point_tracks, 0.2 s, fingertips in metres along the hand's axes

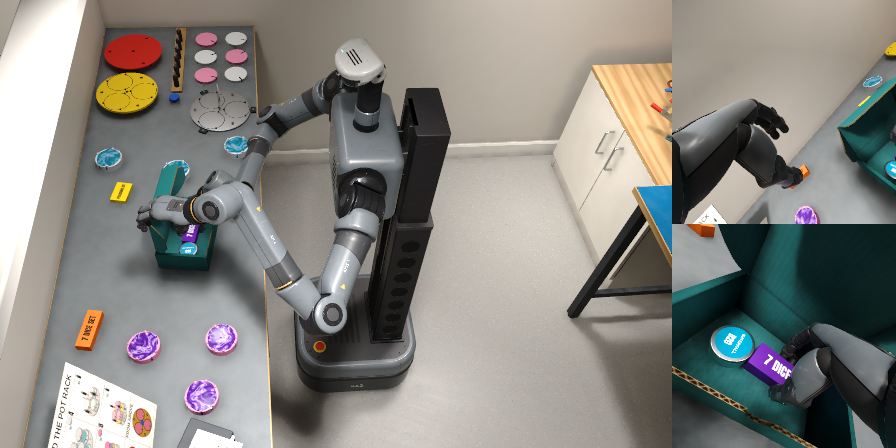R -440 13 1913, -5 62 78, -100 -7 -1, 36, tips 17 19 124, 26 71 125, 6 71 124, -15 70 121. L -409 2 1503, -36 51 78, 90 42 14, 59, tips 17 -9 124, 27 -84 124, 6 -84 124, -16 -85 121. Base. Camera 2408, 5 -62 -79
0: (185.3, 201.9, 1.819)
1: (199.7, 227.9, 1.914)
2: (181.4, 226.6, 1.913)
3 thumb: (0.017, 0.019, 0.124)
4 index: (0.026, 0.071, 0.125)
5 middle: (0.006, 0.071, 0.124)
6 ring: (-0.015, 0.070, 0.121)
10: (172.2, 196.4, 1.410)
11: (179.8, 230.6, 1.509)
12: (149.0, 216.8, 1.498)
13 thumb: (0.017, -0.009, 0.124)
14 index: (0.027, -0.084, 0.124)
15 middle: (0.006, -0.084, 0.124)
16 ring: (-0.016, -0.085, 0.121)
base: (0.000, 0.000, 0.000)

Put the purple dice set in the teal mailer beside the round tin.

0: (185.5, 199.6, 1.812)
1: (200.0, 225.8, 1.906)
2: (181.5, 224.5, 1.906)
3 thumb: (0.017, 0.018, 0.124)
4 index: (0.026, 0.072, 0.125)
5 middle: (0.006, 0.072, 0.124)
6 ring: (-0.015, 0.071, 0.121)
10: (172.2, 196.4, 1.410)
11: (179.7, 230.6, 1.509)
12: (148.8, 216.8, 1.498)
13 thumb: (0.017, -0.009, 0.123)
